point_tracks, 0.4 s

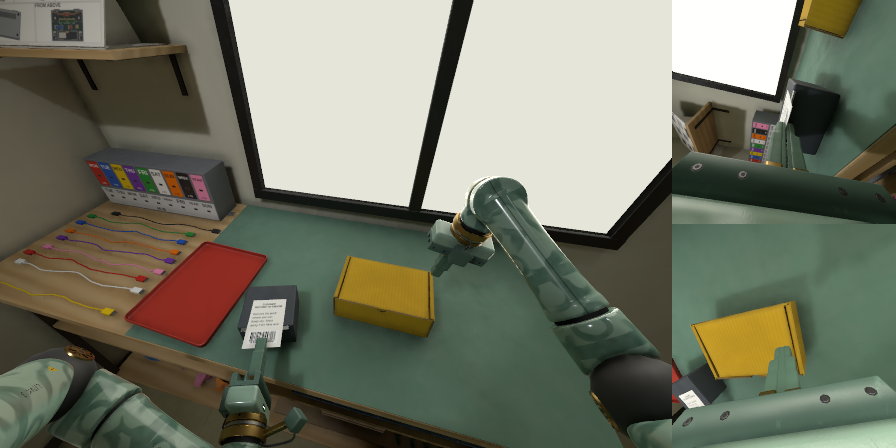R 228 104 571, -18 70 69, 95 32 -7, 0. L -149 243 504, -5 -58 81, 1 81 58, 0. Base. Head 14 38. Camera 581, 0 -79 -62
0: (464.7, 233.8, 0.487)
1: (431.8, 267.7, 0.571)
2: (440.4, 270.7, 0.570)
10: (246.3, 417.6, 0.407)
11: (261.5, 347.6, 0.510)
12: (259.6, 342.3, 0.498)
base: (0.000, 0.000, 0.000)
head: (0.245, 0.664)

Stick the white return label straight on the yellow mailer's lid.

0: (464.8, 233.9, 0.487)
1: (431.8, 267.9, 0.571)
2: (440.4, 270.8, 0.569)
10: (242.2, 423.7, 0.368)
11: (259.6, 347.1, 0.472)
12: (257.5, 341.2, 0.461)
